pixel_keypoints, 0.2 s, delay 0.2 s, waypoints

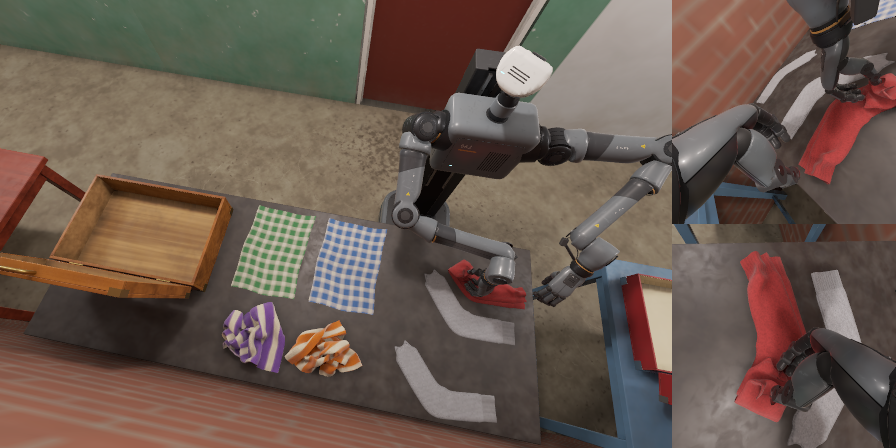R 527 207 1221, -28 -17 95, 35 90 26, 25, tips 17 26 123, 25 67 125, 6 68 125, -14 67 121. L 732 230 1119, -3 39 92, 62 -72 32, 40, tips 17 -18 123, 26 -75 124, 6 -75 124, -15 -75 121. Base. Camera 1999, 3 -39 -92

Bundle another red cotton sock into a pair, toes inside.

R658580471635567481638579473t500499500i500500500m500499500r500500500 L727584500t500500500i500500500m500500500r500500500 B500500500
